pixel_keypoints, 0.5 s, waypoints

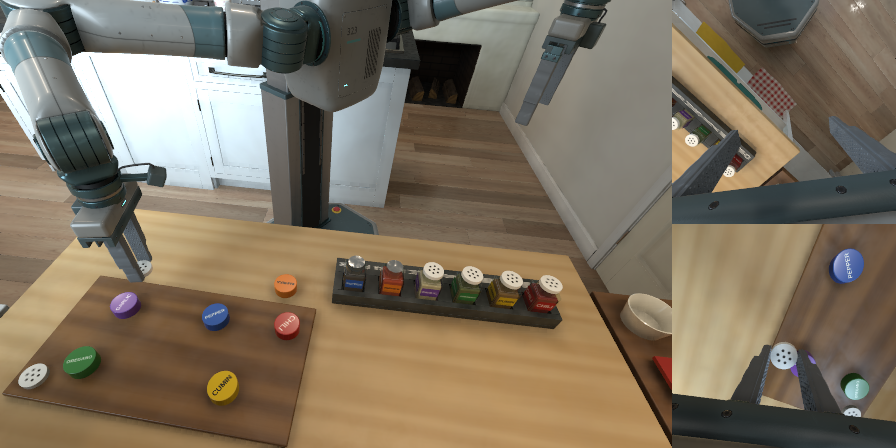R -368 78 631, -6 73 68, 10 68 -73, 37. L 409 -240 691, -5 73 68, 65 -49 57, 128. Base. Camera 593, 5 -73 -68

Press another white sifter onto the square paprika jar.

R416478488423545469422557511 L727230500707310500685342500 B500500500
